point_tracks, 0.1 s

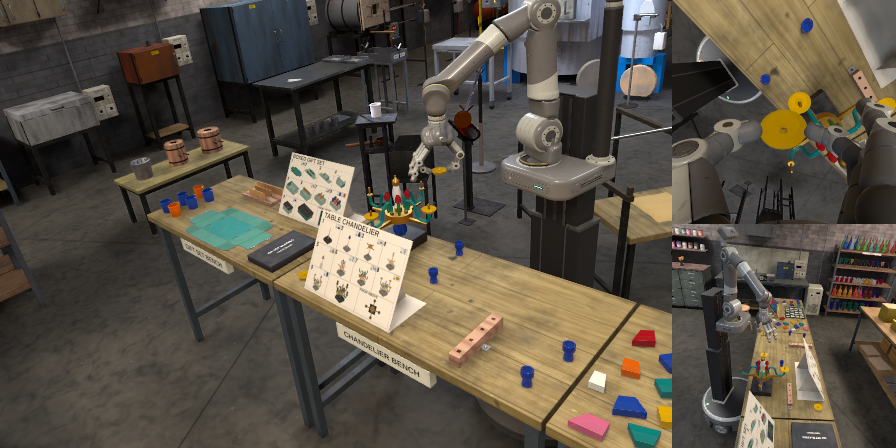R 364 -188 1888, 12 89 45, -99 11 5, 48, tips 0 -37 162, 30 95 176, 0 34 165, -30 95 176. Base. Camera 1958, -14 -88 -46
0: (436.8, 137.4, 1.834)
1: (447.6, 168.8, 1.886)
2: (428.5, 171.0, 1.890)
3: (0.000, -0.037, 0.162)
4: (0.030, 0.095, 0.176)
5: (0.000, 0.034, 0.165)
6: (-0.030, 0.095, 0.176)
base: (0.000, 0.000, 0.000)

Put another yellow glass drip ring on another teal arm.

0: (431.8, 130.1, 1.873)
1: (440.5, 161.2, 1.925)
2: (425.8, 162.9, 1.929)
3: (0.000, -0.028, 0.160)
5: (0.000, 0.020, 0.160)
